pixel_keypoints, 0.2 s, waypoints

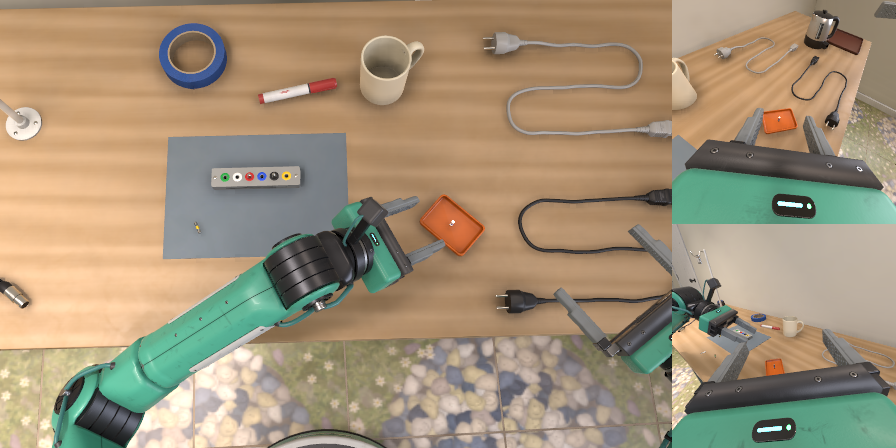R 324 52 742, -62 -74 27, 77 -64 1, 110. L 119 2 843, 76 -26 59, 47 85 -22, 60. Camera 958, 0 -25 -97

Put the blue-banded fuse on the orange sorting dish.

done
